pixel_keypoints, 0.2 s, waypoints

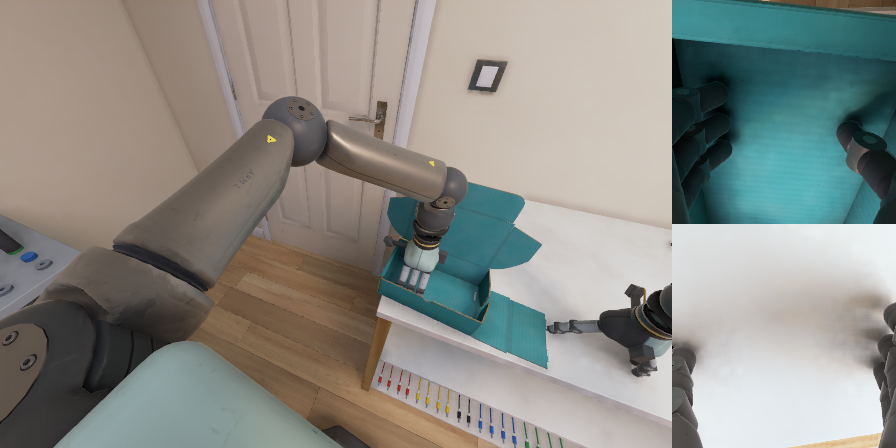R 575 267 552, 11 62 77, 88 31 -37, 126, tips 0 -74 146, 23 74 146, 0 74 147, -23 74 146. L 212 151 672, 3 75 66, 48 -59 65, 76, tips 0 47 145, 23 -46 147, 0 -46 147, -23 -46 146. Base. Head 29 43. Camera 1393, 0 -73 -69

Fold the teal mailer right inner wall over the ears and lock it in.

R794650510712652508793700508t500498499i500500500m500499500r500500500 L585539510581564511571606504t500503500i500499501r500500500 B500500500
